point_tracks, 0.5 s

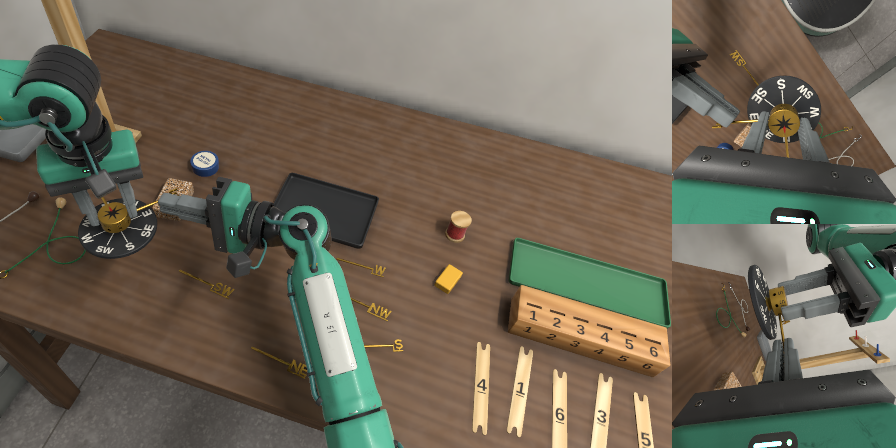R -245 -29 761, -97 -22 11, 6 -67 -74, 3. L -313 -18 723, -7 62 78, -93 24 -27, 40. Camera 782, 7 -62 -78
0: (246.1, 220.5, 0.747)
1: (169.8, 208.3, 0.769)
2: (167.1, 197.5, 0.752)
10: (84.5, 147.3, 0.629)
11: (88.3, 215.3, 0.715)
12: (133.2, 205.4, 0.731)

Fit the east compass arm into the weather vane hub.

0: (244.6, 220.1, 0.744)
1: (168.2, 208.2, 0.767)
2: (165.2, 196.7, 0.749)
10: (83.9, 146.0, 0.627)
11: (103.0, 210.9, 0.719)
12: (118.1, 207.6, 0.724)
